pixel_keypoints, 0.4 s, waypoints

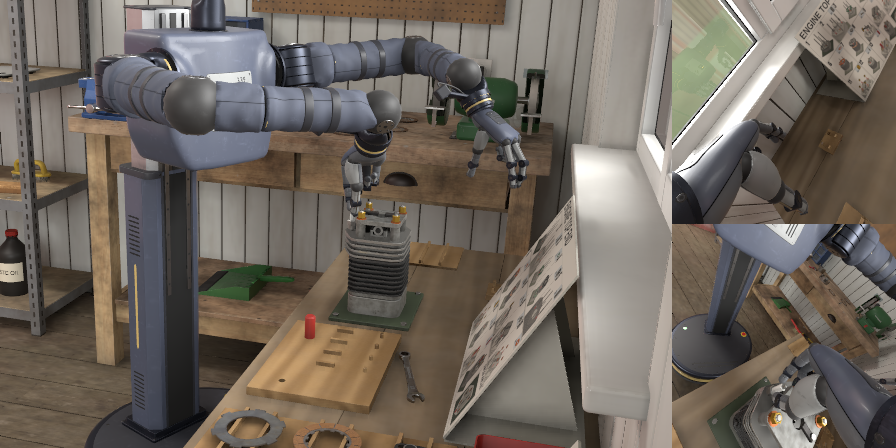R 31 -33 1561, -4 95 30, -20 -30 93, 6, tips 15 32 124, 16 62 126, 6 43 74, -10 40 66, -21 39 59. L 326 -99 1744, -4 96 29, -73 -23 64, 94, tips 15 8 124, 24 -101 125, 6 -101 125, -10 -41 66, -21 -39 60. Base. Camera 608, 4 -96 -29

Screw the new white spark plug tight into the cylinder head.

R518377501521474502511469498t500500500i500500500m500501501r500501500l500500500 L661342500632420500679436500t500500500i500500500m500501500l500500500 B500500500
